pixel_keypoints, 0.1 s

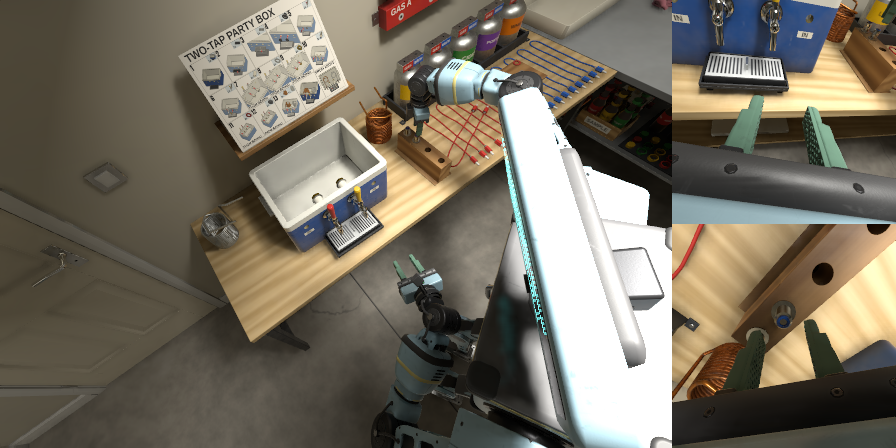R 310 -365 1177, 16 45 88, 6 88 -46, 40. L 204 115 927, -27 -58 77, 93 -37 5, 41. Base. Camera 1079, -16 -46 -87

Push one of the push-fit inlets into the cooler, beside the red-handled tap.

R581328525579356520580370525 L586601500576550501558561500 B500500500
